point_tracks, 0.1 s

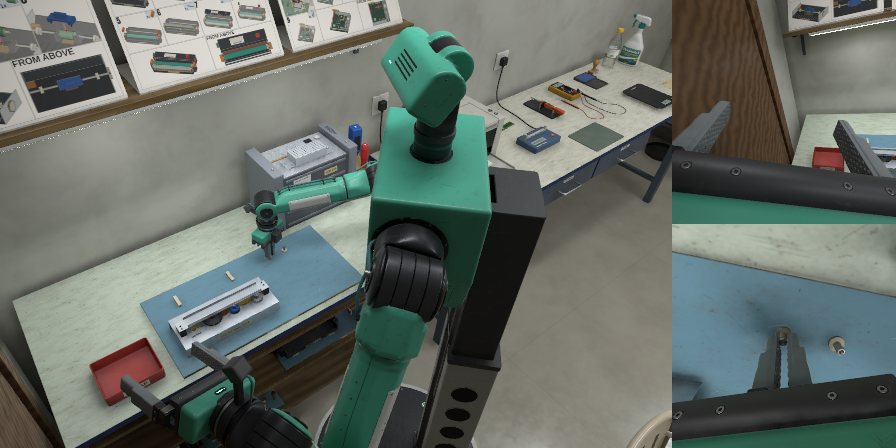R -221 97 1763, -2 75 66, 54 -55 64, 8. L -242 204 752, -81 -35 48, 56 -19 80, 110. Base. Camera 1278, 2 -75 -66
0: (266.5, 225.2, 1.684)
1: (266.3, 254.5, 1.754)
2: (271.4, 249.6, 1.772)
10: (224.7, 409.9, 0.694)
11: (200.3, 348.6, 0.804)
12: (125.0, 386.3, 0.699)
base: (0.000, 0.000, 0.000)

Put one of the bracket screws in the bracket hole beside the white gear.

0: (266.1, 222.1, 1.673)
1: (266.5, 251.1, 1.746)
2: (270.3, 247.5, 1.759)
10: (224.7, 410.1, 0.694)
11: (200.3, 348.7, 0.804)
12: (125.0, 386.4, 0.699)
